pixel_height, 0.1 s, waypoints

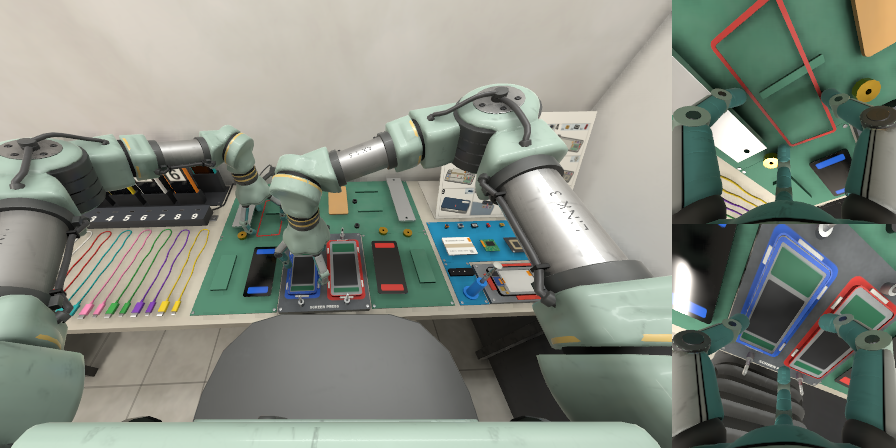R -60 459 286, 0 100 0, 100 0 5, 88, tips 0 -52 147, 45 26 146, -45 26 147. L -216 500 469, 7 100 0, 100 -7 3, 94, tips 0 55 146, 48 -27 146, -47 -28 146. Base. Head 0 48. Camera 517, 0 75 67, 100 0 0

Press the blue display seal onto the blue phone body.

R298270057506464506501t500500500m499500500 L264218016500500500499t500500500i501500500m500500501 B500500500 E502499
